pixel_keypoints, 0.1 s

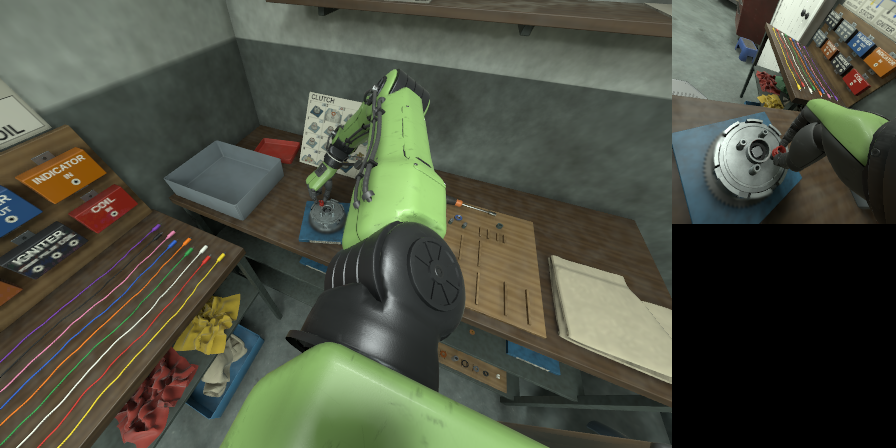R -53 -83 795, 0 61 79, -86 40 -31, 4, tips 15 33 125, 15 60 126, 7 44 67, -10 41 59. Base. Head -66 52. Camera 679, 0 -61 -79

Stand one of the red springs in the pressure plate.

R482425505486464502482466507t501509498i502492498m500500500r500500500 B500500500
